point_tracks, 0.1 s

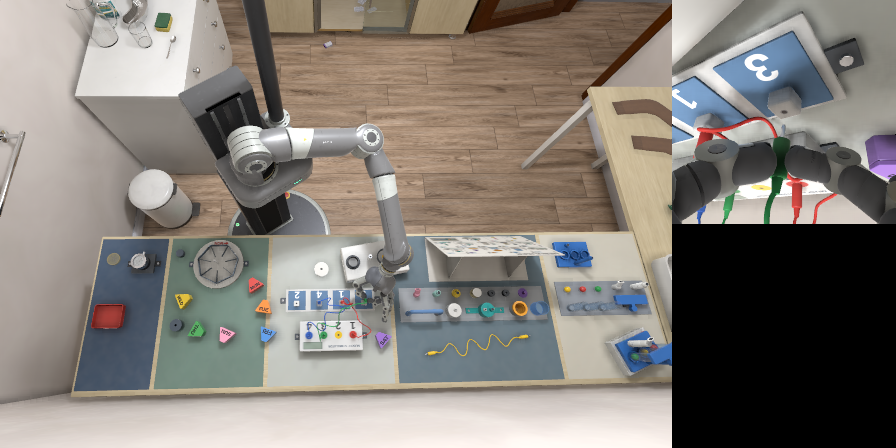R 119 295 1420, -34 71 61, 85 51 -12, 5, tips 0 -17 159, 30 94 176, 0 11 161, -30 95 176. Base. Camera 2279, 3 -33 -94
0: (378.4, 279.7, 1.347)
1: (362.9, 297.0, 1.422)
2: (368.4, 300.4, 1.419)
3: (0.000, -0.017, 0.159)
4: (0.030, 0.094, 0.176)
5: (0.000, 0.011, 0.161)
6: (-0.030, 0.095, 0.176)
base: (0.000, 0.000, 0.000)

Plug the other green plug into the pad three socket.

0: (378.2, 279.8, 1.349)
1: (363.3, 297.4, 1.424)
2: (367.7, 300.2, 1.422)
3: (0.000, -0.008, 0.154)
4: (0.030, 0.093, 0.177)
5: (0.000, -0.006, 0.149)
6: (-0.030, 0.094, 0.177)
